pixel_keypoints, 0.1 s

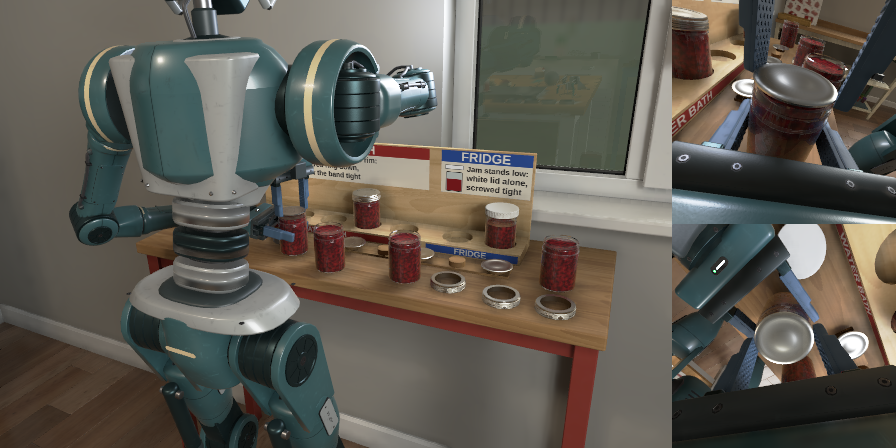R -104 -39 1271, 4 94 35, 73 -26 63, 64. L -94 16 1288, 92 26 -29, -37 35 -86, 68. Base. Camera 531, -5 -93 -36

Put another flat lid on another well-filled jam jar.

R451401501442481502467469499 L416489500452517503466500496
